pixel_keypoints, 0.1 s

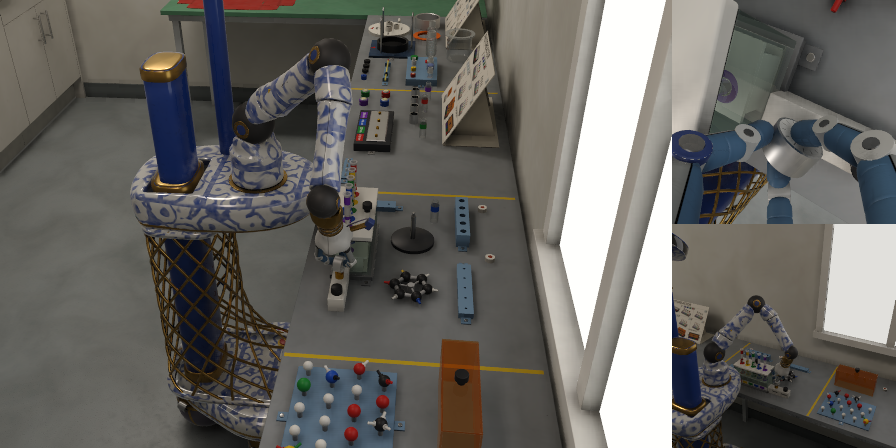R 11 87 1827, 15 54 82, -27 83 -49, 18, tips 0 -17 145, 14 6 144, -18 6 146. Base. Camera 1173, -1 -83 -55

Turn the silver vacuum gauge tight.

R496514498506547495500558501t500513493i478498489m523492487 B500500500
